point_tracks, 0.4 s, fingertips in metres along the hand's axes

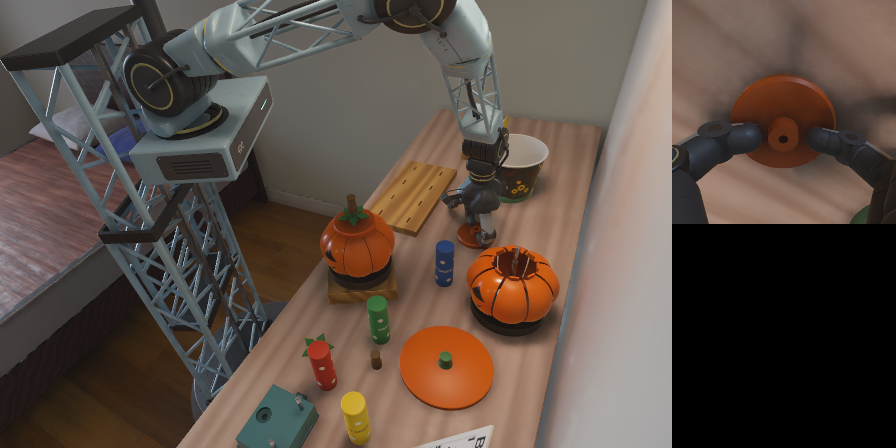R 382 20 1149, 14 75 65, -12 -63 76, 38, tips 0 -32 158, 30 120 161, 0 30 160, -30 123 159. Base. Camera 818, -14 -76 -64
0: (478.9, 195.5, 1.071)
1: (479.5, 237.6, 1.126)
2: (471.4, 223.7, 1.171)
3 thumb: (0.000, -0.032, 0.158)
4 index: (0.030, 0.120, 0.161)
5 middle: (0.000, 0.030, 0.160)
6 ring: (-0.030, 0.123, 0.159)
base: (0.000, 0.000, 0.000)

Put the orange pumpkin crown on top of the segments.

0: (478.7, 196.2, 1.072)
1: (479.0, 237.4, 1.130)
2: (471.8, 225.0, 1.170)
3 thumb: (0.000, -0.028, 0.158)
4 index: (0.030, 0.125, 0.157)
5 middle: (0.000, 0.026, 0.160)
6 ring: (-0.030, 0.124, 0.157)
